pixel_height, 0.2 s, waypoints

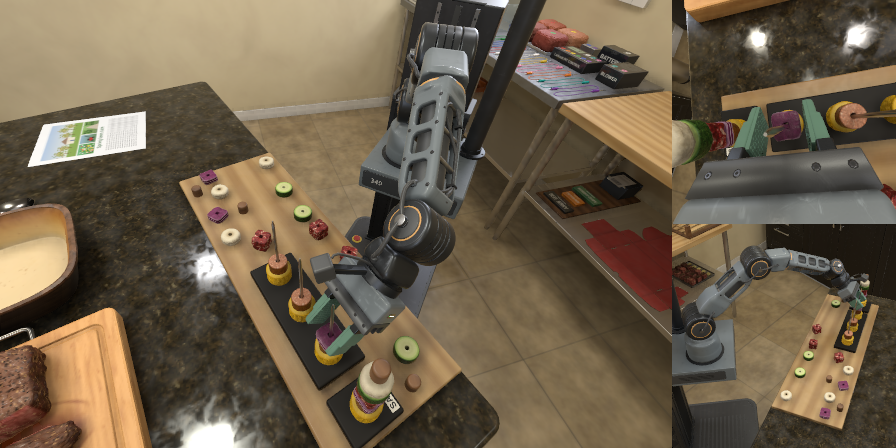R 12 442 200, -59 70 -39, -55 0 83, 44. Base. Camera 552, 4 74 68, 100 -5 0

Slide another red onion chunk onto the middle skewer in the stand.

R340309139500499500503 B500500500
